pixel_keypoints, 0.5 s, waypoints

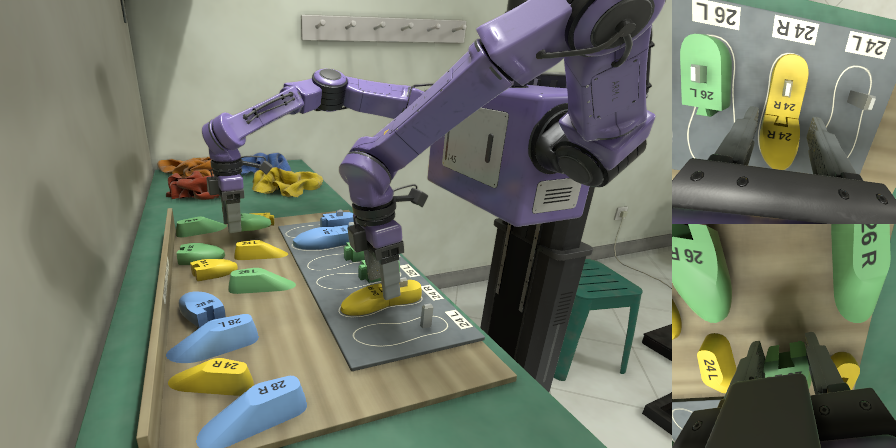R -247 -3 972, -1 93 38, -42 -35 84, 49. L 82 100 712, 15 89 42, 30 36 -88, 57. Base. Camera 1249, 1 -92 -38

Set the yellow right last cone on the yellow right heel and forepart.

R426415429441494455417492410 L475504367484629368482593374
